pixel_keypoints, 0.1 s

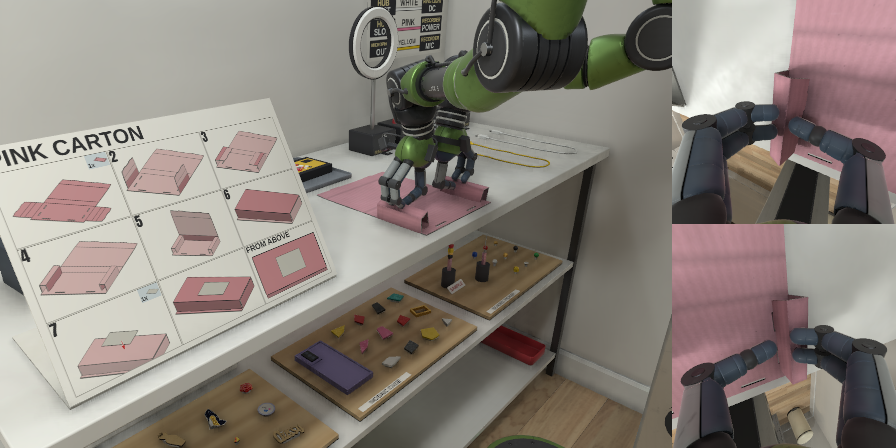R 264 -86 1194, 26 74 62, 64 -61 46, 14, tips 0 -16 129, 12 14 130, -12 15 131. L 122 -31 1059, -27 96 12, 64 9 76, 9, tips 0 13 128, 12 -13 130, -12 -13 130. Base. Camera 429, 0 -92 -40

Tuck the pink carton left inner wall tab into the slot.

R611377503613453501624438504t500500500i500504504m500496502 L579387501565477499557475503t500499500i500501500m500501500 B500500500
